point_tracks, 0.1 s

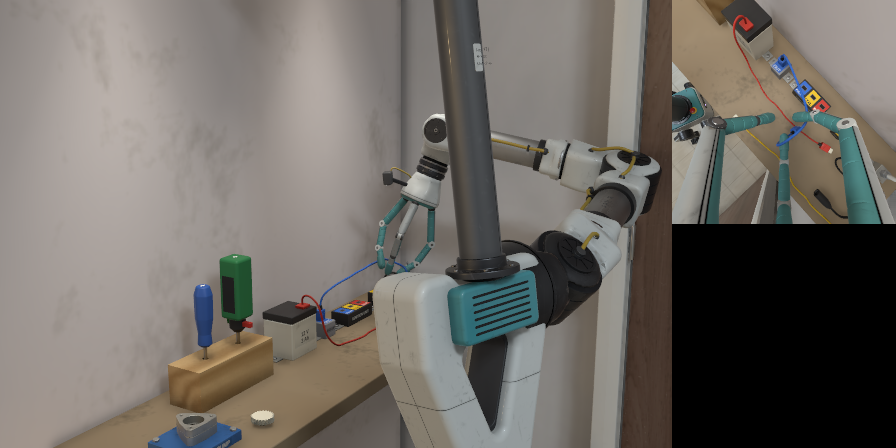R 112 90 1710, -37 92 13, 24 -4 97, 31, tips 0 -22 200, 19 10 200, -19 11 199. Base. Camera 590, -2 -98 -22
0: (412.5, 212.7, 1.694)
1: (387.8, 268.1, 1.685)
2: (392.2, 265.7, 1.735)
3: (0.000, -0.022, 0.200)
4: (0.019, 0.010, 0.200)
5: (-0.019, 0.011, 0.199)
base: (0.000, 0.000, 0.000)

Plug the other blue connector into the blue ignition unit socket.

0: (414.9, 213.6, 1.694)
1: (385.3, 266.4, 1.683)
2: (394.0, 267.0, 1.731)
4: (0.019, 0.011, 0.200)
5: (-0.020, 0.011, 0.200)
